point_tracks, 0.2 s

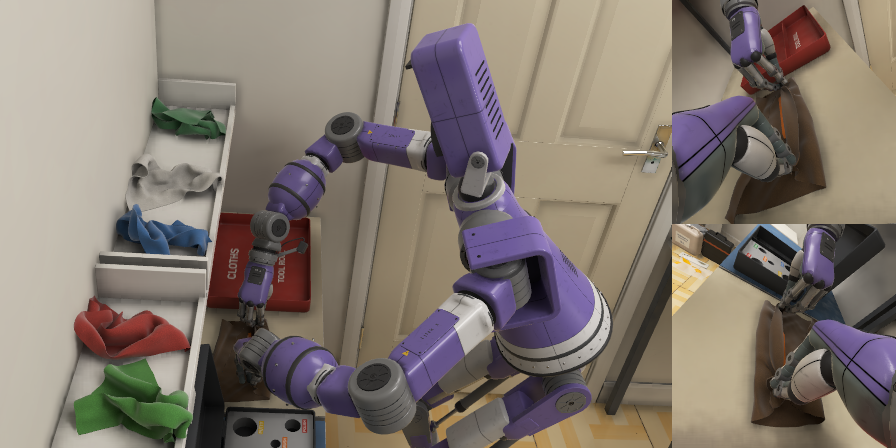R -179 223 1814, -10 82 56, -23 53 -82, 0, tips 14 41 125, 23 46 124, 3 49 126, -13 47 122. L -171 326 1676, -10 78 62, 28 62 -73, 0, tips 11 -42 124, 20 -48 125, 4 -49 125, -13 -47 122. Base. Camera 1305, 9 -80 -59
0: (259.4, 279.4, 1.747)
1: (258.3, 317.6, 1.822)
2: (255.5, 323.0, 1.806)
3: (0.014, 0.041, 0.125)
4: (0.023, 0.046, 0.124)
5: (0.003, 0.049, 0.126)
6: (-0.013, 0.047, 0.122)
10: (256.5, 337.5, 1.602)
11: (255.1, 380.1, 1.669)
12: (253.2, 372.9, 1.684)
13: (0.011, -0.042, 0.124)
14: (0.020, -0.048, 0.125)
15: (0.004, -0.049, 0.125)
16: (-0.013, -0.047, 0.122)
base: (0.000, 0.000, 0.000)

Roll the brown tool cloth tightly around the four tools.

0: (259.5, 279.3, 1.747)
1: (258.3, 317.5, 1.822)
2: (255.6, 323.0, 1.806)
3: (0.016, 0.057, 0.119)
4: (0.020, 0.039, 0.121)
5: (0.004, 0.044, 0.123)
6: (-0.013, 0.048, 0.122)
10: (256.1, 337.4, 1.602)
11: (254.8, 380.1, 1.669)
12: (252.8, 372.9, 1.684)
13: (0.016, -0.057, 0.119)
14: (0.020, -0.041, 0.122)
15: (0.004, -0.045, 0.123)
16: (-0.013, -0.049, 0.122)
